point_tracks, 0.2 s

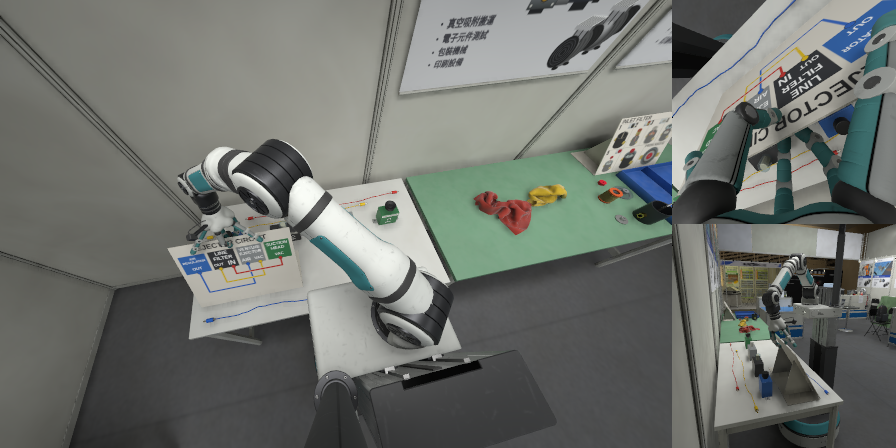R -382 60 810, 5 71 70, -20 -68 71, 24, tips 0 -18 147, 113 -37 129, 12 17 146, -12 17 146, -113 -37 129. Base. Camera 976, 0 -51 -86
0: (215.0, 215.2, 0.726)
1: (228.4, 244.2, 0.794)
2: (230.0, 235.2, 0.825)
3: (0.000, -0.018, 0.147)
4: (0.113, -0.037, 0.129)
5: (0.012, 0.017, 0.146)
6: (-0.012, 0.017, 0.146)
7: (-0.113, -0.037, 0.129)
base: (0.000, 0.000, 0.000)

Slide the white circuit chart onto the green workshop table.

0: (215.1, 215.2, 0.726)
1: (228.6, 243.3, 0.797)
2: (229.9, 236.1, 0.822)
3: (0.000, -0.013, 0.147)
5: (0.010, 0.013, 0.146)
6: (-0.010, 0.013, 0.146)
